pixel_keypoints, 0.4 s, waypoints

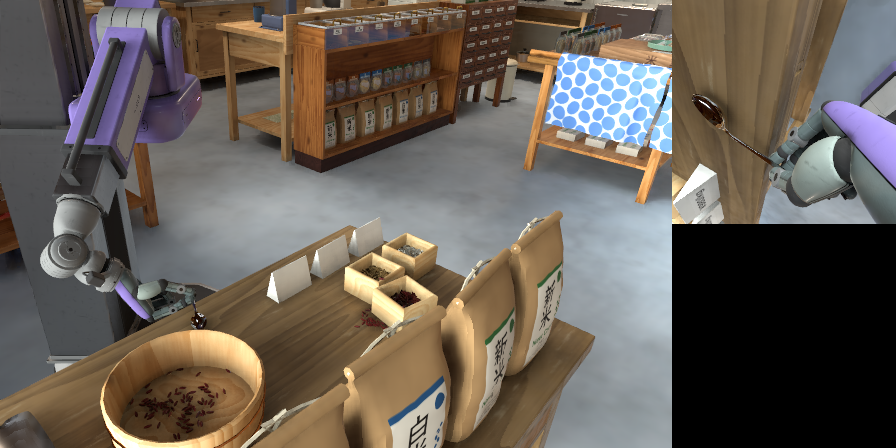R -286 139 1024, 94 -14 31, 2 93 36, 0, tips 15 42 122, 23 54 121, 5 53 123, -8 29 67, -17 30 58. Camera 1300, 3 -88 -47

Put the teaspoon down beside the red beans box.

R292576454359558463361571463t502518492i498491497m500491496r500500496l500501499
